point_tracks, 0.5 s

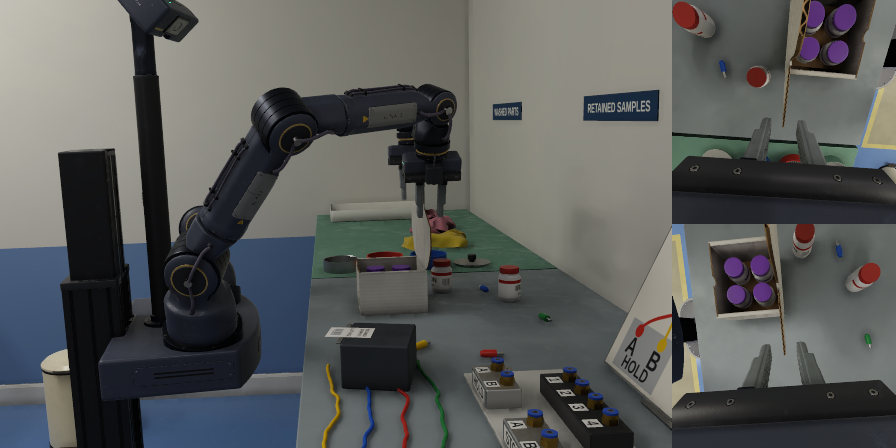R 192 -28 1386, 3 89 46, 100 -4 1, 30. L 188 -73 1666, 4 100 9, -100 4 -1, 30. Base. Camera 429, -4 -99 -15
0: (430.8, 154.6, 1.331)
1: (416.7, 210.0, 1.386)
2: (441.1, 209.0, 1.386)
10: (410.1, 144.2, 1.655)
11: (401.2, 193.7, 1.665)
12: (421.6, 192.9, 1.666)
base: (0.000, 0.000, 0.000)

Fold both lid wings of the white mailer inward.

0: (430.5, 173.6, 1.338)
1: (416.4, 227.9, 1.392)
2: (440.7, 227.0, 1.393)
10: (409.7, 160.1, 1.661)
11: (400.8, 209.3, 1.671)
12: (421.1, 208.6, 1.671)
